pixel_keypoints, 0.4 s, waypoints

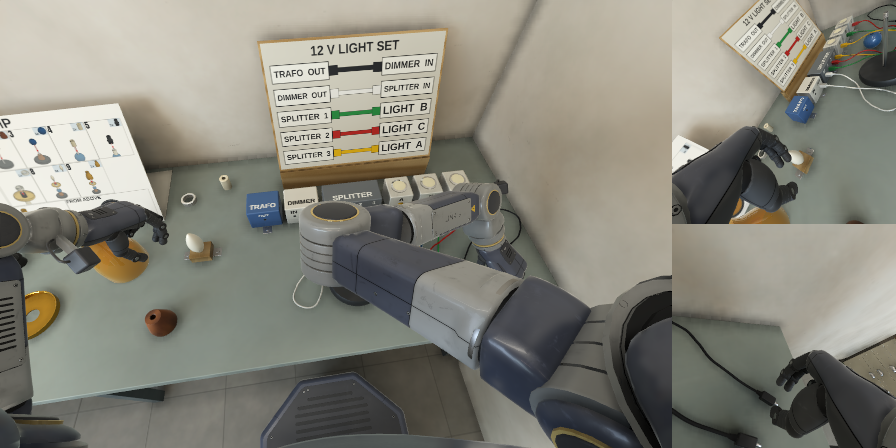R 352 118 687, 0 55 84, 80 50 -33, 28, tips 15 26 124, 24 68 125, 6 68 125, -10 40 66, -21 39 59. L -356 44 577, 0 56 83, -42 76 -50, 27, tips 14 -26 125, 23 -68 125, 6 -68 125, -10 -40 66, -21 -39 59. Base. Camera 689, 0 -55 -84

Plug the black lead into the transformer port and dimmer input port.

R675543553642571543659585547t500503500i500498500m500498500r500500500l500500500 L276478500305550498324517503t500499500i500500500m500501500r500500500l500500500 B500500500
